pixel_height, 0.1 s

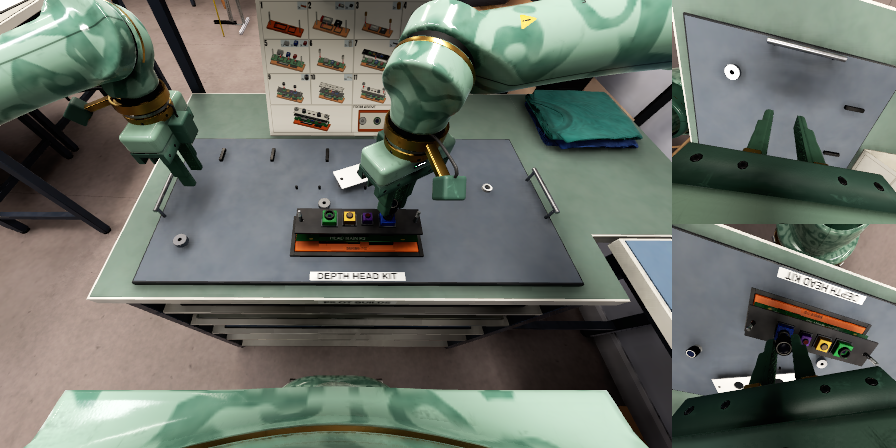R 89 332 245, 0 100 0, -87 0 -49, 20. L -261 346 326, -1 100 0, 2 0 100, 29. Base. Head 0 58. Camera 453, 0 85 53, 100 0 0

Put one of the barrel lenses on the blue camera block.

R390205115500500500480 L190171107 E500499
